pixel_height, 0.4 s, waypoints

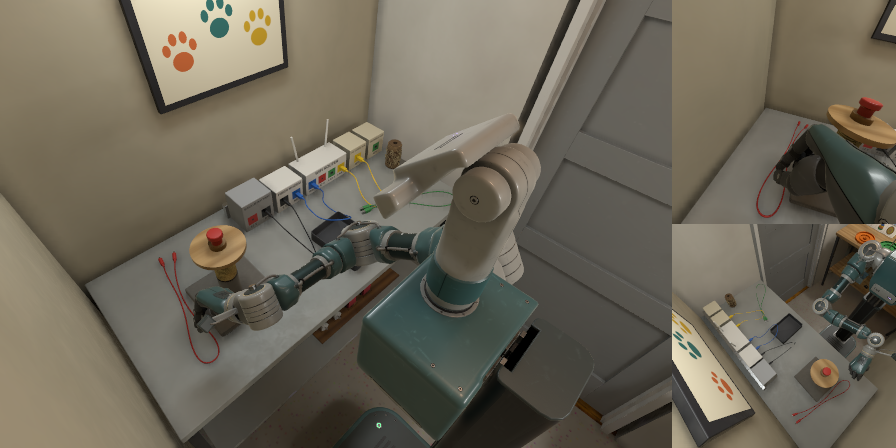R -294 792 426, -45 88 -17, -62 -17 77, 0, tips 15 40 125, 17 52 126, 6 44 74, -10 40 66, -22 39 59. Base. Camera 961, 2 73 69, 100 -2 0

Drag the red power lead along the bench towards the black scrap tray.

R203334099487527489501t501505498i501494498m500500497r500500497l501500497 B500500500
